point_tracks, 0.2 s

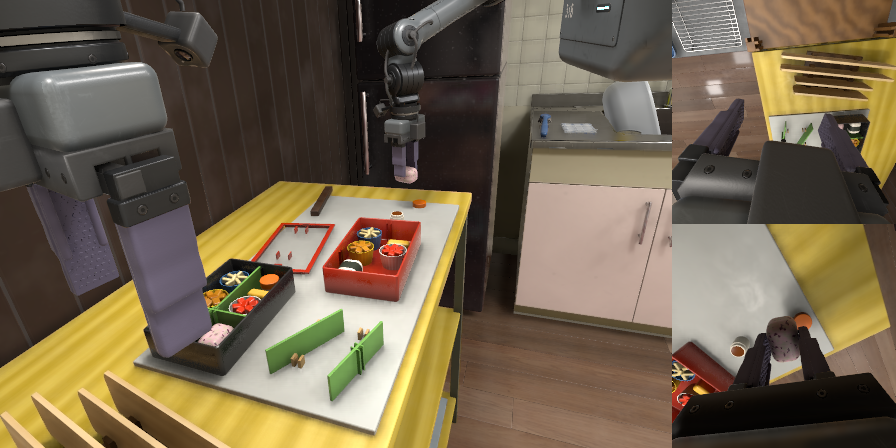R 168 -133 1022, 8 91 42, 70 -35 62, 35. L -120 40 247, 8 91 41, -78 -20 59, 94. Base. Camera 1279, -8 -91 -41
0: (403.8, 117.6, 0.972)
1: (397.7, 171.1, 1.005)
2: (411.4, 164.8, 1.039)
10: (56.7, 74.4, 0.198)
11: (86.5, 265.9, 0.281)
12: (184.8, 324.3, 0.214)
base: (0.000, 0.000, 0.000)

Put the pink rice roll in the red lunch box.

0: (401.2, 123.3, 0.927)
1: (393.3, 178.7, 0.963)
2: (410.8, 172.7, 0.991)
10: (56.2, 74.0, 0.198)
11: (86.1, 265.5, 0.281)
12: (184.3, 324.0, 0.214)
